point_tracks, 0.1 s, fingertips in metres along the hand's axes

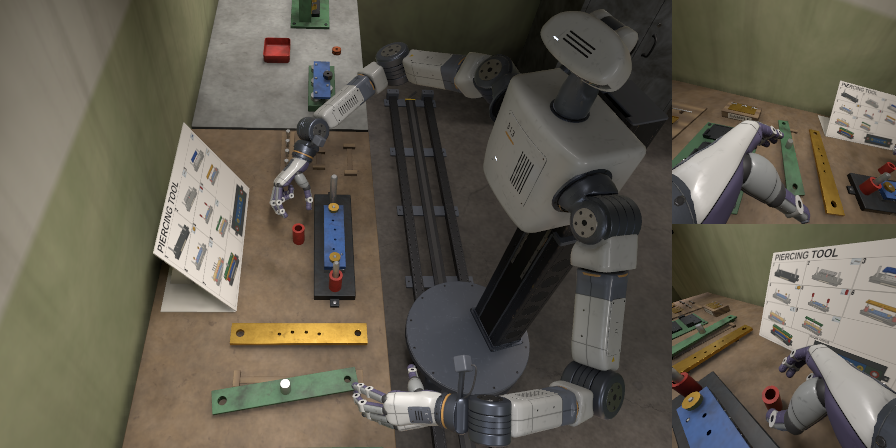R -109 -40 1441, 23 95 22, -92 29 -27, 56, tips 15 12 124, 24 82 125, 6 82 125, -10 40 66, -21 39 60. L 95 303 1027, -31 -18 93, 93 -26 26, 96, tips 15 12 123, 21 -106 124, 4 -106 125, -13 -107 122, -28 -104 102. Base. Camera 1219, 4 -61 -79
0: (283.9, 165.7, 1.415)
1: (307.9, 204.5, 1.451)
2: (281.9, 212.2, 1.431)
3 thumb: (0.015, 0.012, 0.124)
4 index: (0.024, 0.082, 0.125)
5 middle: (0.006, 0.082, 0.125)
6 ring: (-0.010, 0.040, 0.066)
7 little: (-0.021, 0.039, 0.060)
10: (411.3, 410.2, 0.915)
11: (410.5, 368.6, 1.042)
12: (356.6, 388.8, 1.012)
13 thumb: (0.015, 0.012, 0.123)
14 index: (0.021, -0.106, 0.124)
15 middle: (0.004, -0.106, 0.125)
16 ring: (-0.013, -0.107, 0.122)
17 little: (-0.028, -0.104, 0.102)
base: (0.000, 0.000, 0.000)

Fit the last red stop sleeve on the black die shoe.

0: (281.4, 166.4, 1.442)
1: (305.5, 205.1, 1.466)
2: (279.4, 212.3, 1.447)
3 thumb: (0.015, 0.011, 0.124)
7 little: (-0.021, 0.038, 0.060)
10: (411.2, 410.3, 0.915)
11: (410.4, 368.7, 1.042)
12: (356.5, 388.9, 1.012)
